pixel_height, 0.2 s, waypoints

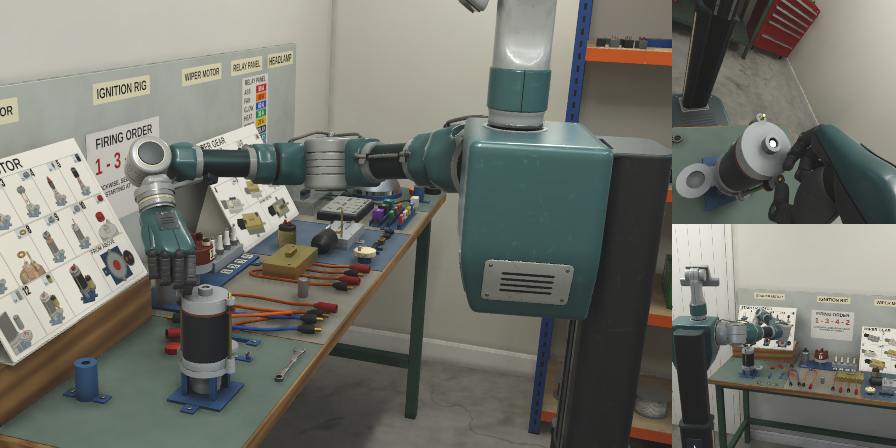R -236 480 1204, 0 100 0, 49 0 -87, 7, tips 17 32 106, 18 63 108, 6 44 74, -10 40 64, -22 40 58. Base. Camera 656, 1 28 96, 100 -4 0

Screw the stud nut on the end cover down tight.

R178292176501487499501t500500500i501500500m500500500r500500501l501500501
